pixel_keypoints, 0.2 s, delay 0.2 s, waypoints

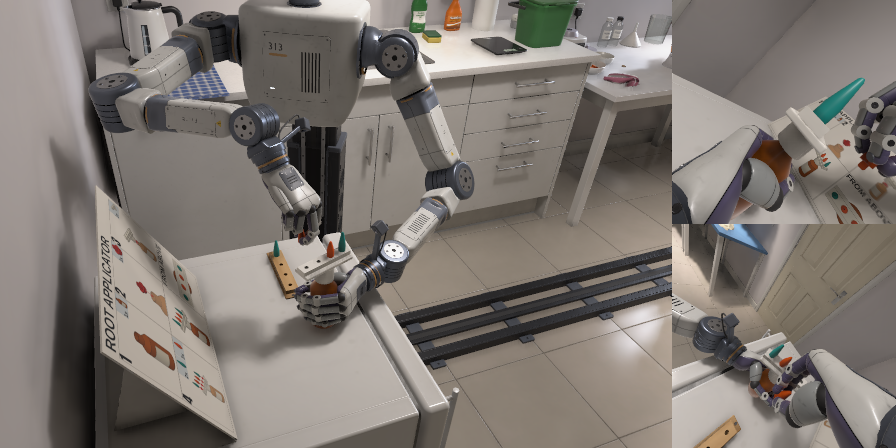R -64 19 1029, -3 82 57, 73 41 -54, 4, tips 15 36 124, 24 52 125, 6 58 126, -10 42 57, -22 41 51. L -69 138 1049, -99 8 -6, -10 -54 84, 0, tips 16 -35 121, 20 -54 122, 5 -45 120, -12 -48 119, -28 -62 108. Base. Camera 1638, 3 -82 -57

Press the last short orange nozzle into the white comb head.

R476427455472508457479515460t501512496i499496498m500491496r500501499l500500500 L525599502463602501464612502t499476491i500512496r501501500l500501500 B500500500
